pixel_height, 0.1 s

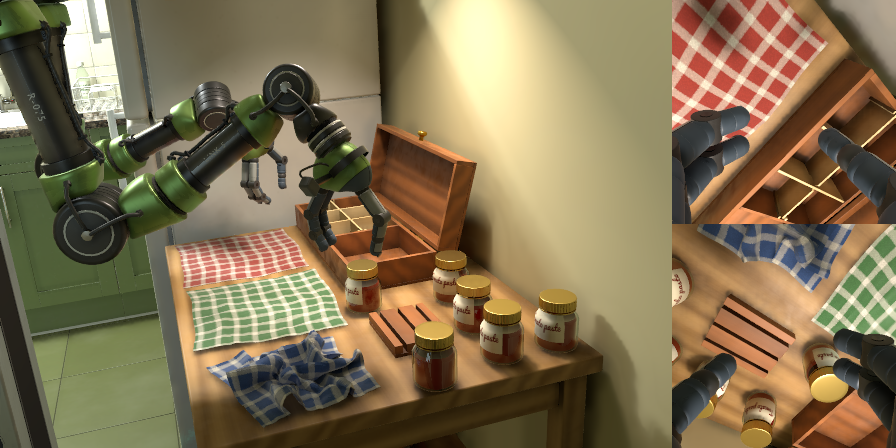R -2 354 936, 5 100 5, -83 1 56, 69, tips 0 -43 145, 12 43 147, -12 43 147. L -166 395 1394, 20 97 14, 58 -23 78, 49, tips 0 33 145, 12 -32 147, -12 -32 147. Base. Camera 522, -2 33 94, 100 7 0

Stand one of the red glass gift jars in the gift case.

R353233160497495503499t500500500i500500500m500500500 L249187132510517496508t500504500i500496500m500496500 B500500500
